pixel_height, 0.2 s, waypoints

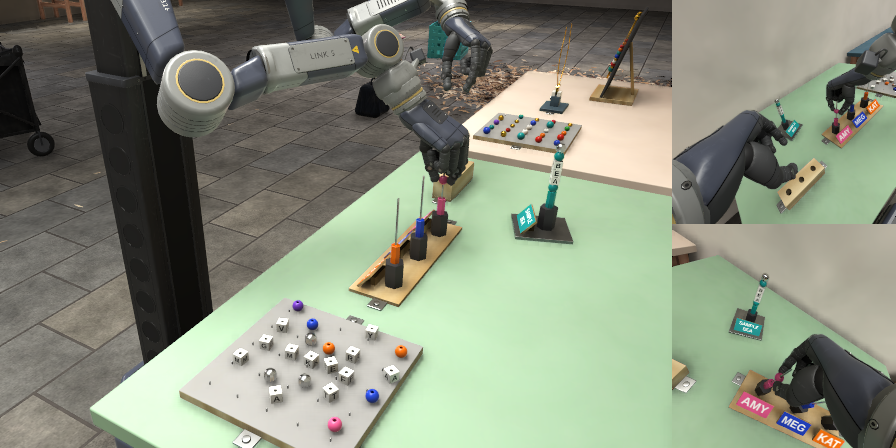R 183 381 899, 7 99 12, 86 0 -50, 4, tips 15 33 124, 16 61 125, 6 43 73, -10 40 65, -22 39 59. L 242 282 1130, -21 91 -36, -63 15 76, 18, tips 15 -23 124, 15 -71 126, 6 -43 74, -10 -40 66, -21 -39 59. Base. Camera 487, 0 47 88, 100 0 0

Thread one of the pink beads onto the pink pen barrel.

R441189080500500500498t500502500i500499499m500500500r500500500l500500500 L457083205500500500501t500500500i500501499m500500500r500500500l500500500 B501500500
